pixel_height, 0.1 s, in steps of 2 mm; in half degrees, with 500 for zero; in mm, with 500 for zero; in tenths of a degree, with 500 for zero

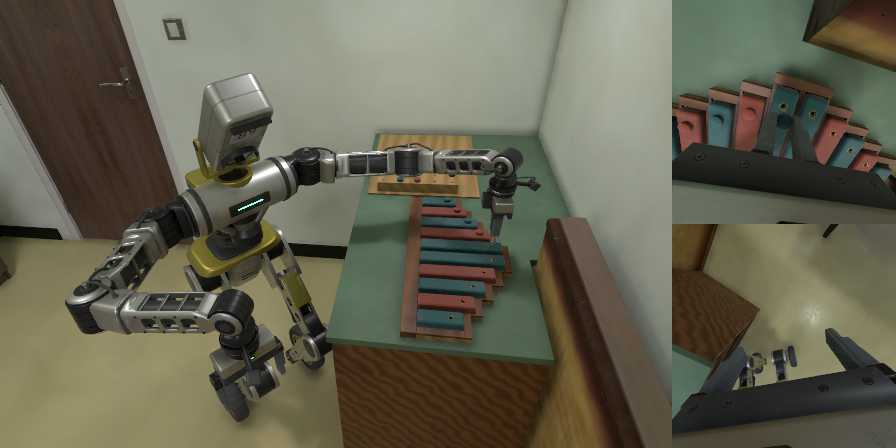R -212 753 502, 0 100 0, -80 0 -61, 110. L 389 768 970, 0 100 0, -13 0 -99, 20. Base. Camera 1652, -4 60 80, 100 7 0

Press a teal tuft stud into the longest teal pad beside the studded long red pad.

R253384449 L493229440500500500480 B500500500
